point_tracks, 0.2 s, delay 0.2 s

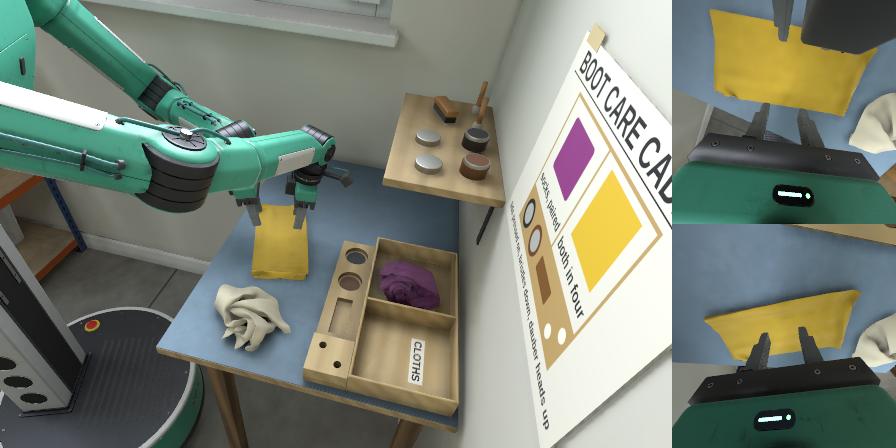R -95 -16 988, -24 74 62, 9 66 -75, 42. L -197 -24 982, 9 73 67, 8 67 -74, 42. Base. Camera 731, 7 -74 -66
0: (306.0, 177.4, 0.913)
1: (296.7, 208.8, 1.012)
2: (297.2, 224.8, 0.965)
10: (243.9, 173.7, 0.901)
11: (255.1, 221.5, 0.959)
12: (256.7, 205.3, 1.005)
base: (0.000, 0.000, 0.000)

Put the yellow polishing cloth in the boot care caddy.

0: (305.6, 186.6, 0.930)
1: (296.5, 216.6, 1.029)
2: (296.9, 232.7, 0.982)
10: (244.6, 183.2, 0.918)
11: (255.5, 229.6, 0.976)
12: (257.1, 213.3, 1.022)
